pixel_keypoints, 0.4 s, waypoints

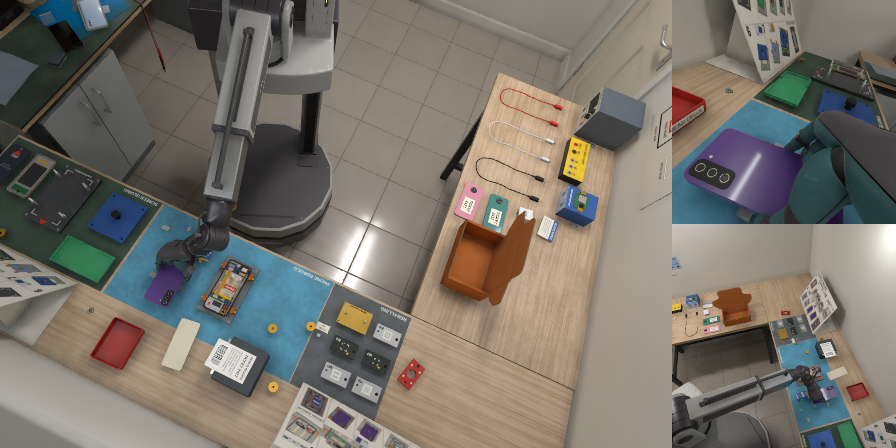R -480 144 1230, -25 71 66, -92 -38 5, 43, tips 14 2 122, 15 89 122, 7 32 70, -8 29 64, -17 31 56. Base. Camera 1272, 11 -40 -91

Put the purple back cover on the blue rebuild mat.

R330534517338578517324569516t502527497i501477500m500500500r500500499l501500500 B500500500
